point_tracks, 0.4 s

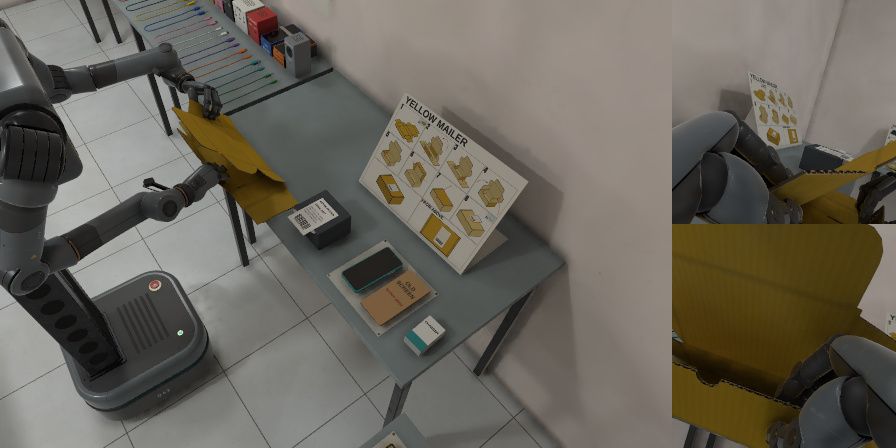R -353 -137 1470, 17 -4 98, 70 -70 -15, 3, tips 17 39 123, 25 60 124, 6 57 122, -13 55 120. L -401 -335 1542, 20 96 -20, -92 26 29, 0, tips 16 -37 123, 24 -50 124, 6 -54 125, -13 -57 120. Base. Camera 1125, 1 -61 -79
0: (195.7, 173.8, 1.352)
1: (211.3, 178.9, 1.472)
2: (216.6, 173.2, 1.468)
3: (0.017, 0.039, 0.123)
4: (0.025, 0.060, 0.124)
5: (0.006, 0.057, 0.122)
6: (-0.013, 0.055, 0.120)
10: (198.5, 78.4, 1.567)
11: (201.4, 114.7, 1.545)
12: (206.9, 112.6, 1.539)
13: (0.016, -0.037, 0.123)
14: (0.024, -0.050, 0.124)
15: (0.006, -0.054, 0.125)
16: (-0.013, -0.057, 0.120)
base: (0.000, 0.000, 0.000)

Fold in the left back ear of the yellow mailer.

0: (198.4, 171.6, 1.354)
1: (212.7, 177.7, 1.474)
2: (217.5, 173.0, 1.472)
3: (0.018, 0.058, 0.114)
4: (0.024, 0.044, 0.118)
5: (0.006, 0.049, 0.118)
6: (-0.013, 0.053, 0.119)
10: (207.9, 70.8, 1.585)
11: (215.2, 101.4, 1.541)
12: (221.5, 99.2, 1.542)
13: (0.023, -0.067, 0.110)
14: (0.023, -0.037, 0.118)
15: (0.006, -0.047, 0.121)
16: (-0.013, -0.050, 0.118)
